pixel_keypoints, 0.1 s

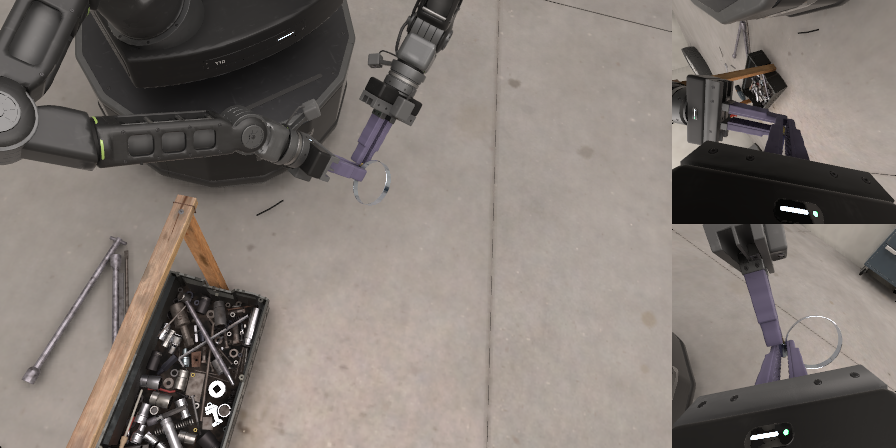R 37 -101 1047, 72 19 67, 52 50 -70, 13. L 49 -128 1052, -46 85 26, 72 18 67, 7. Camera 1178, 11 -38 -92

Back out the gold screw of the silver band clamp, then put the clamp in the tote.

R472395500516417496521424505 L554316497526400497521398497
